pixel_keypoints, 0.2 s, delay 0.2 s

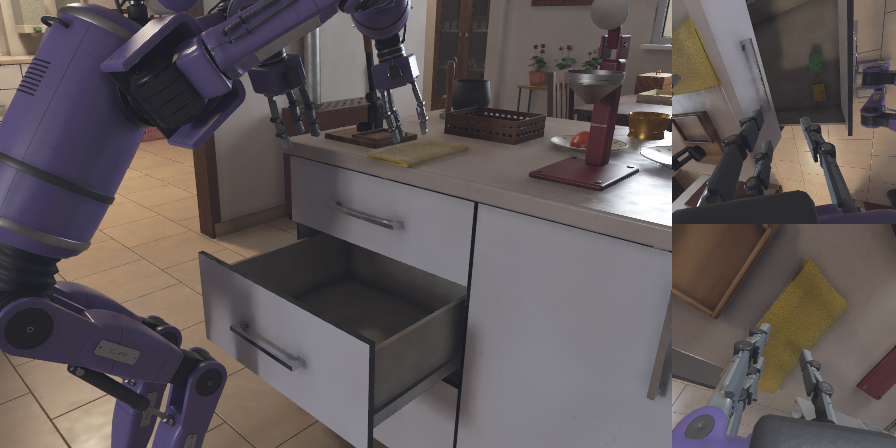R 176 -227 1307, 29 91 29, 90 -16 -40, 51. L -90 -203 1217, 25 80 55, -68 54 -49, 51. Camera 1217, 0 -94 -35

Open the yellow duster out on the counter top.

R562279498552356505581355494 L443286500446374499471350502
